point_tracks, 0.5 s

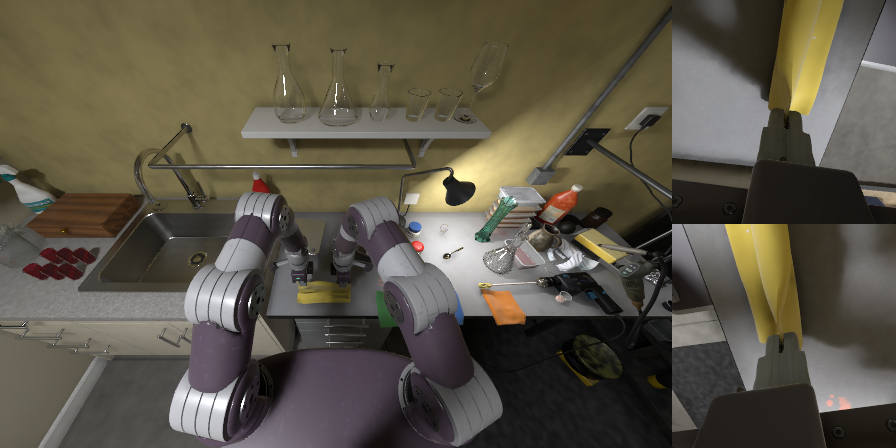R 26 230 870, 0 71 70, -1 -70 71, 2. L -127 224 865, 0 71 71, 1 70 -71, 2. Base. Head 0 48. Camera 1695, 0 -67 -74
0: (342.3, 264.2, 0.786)
1: (341.7, 284.8, 0.862)
2: (341.5, 279.8, 0.878)
10: (298.6, 262.9, 0.781)
11: (301.9, 283.6, 0.857)
12: (302.5, 278.5, 0.873)
base: (0.000, 0.000, 0.000)
head: (-0.002, 0.838)

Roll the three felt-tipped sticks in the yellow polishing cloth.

0: (342.4, 265.0, 0.783)
1: (341.8, 285.5, 0.860)
2: (341.6, 280.9, 0.874)
10: (298.4, 263.8, 0.779)
11: (301.7, 285.0, 0.854)
12: (302.3, 279.2, 0.872)
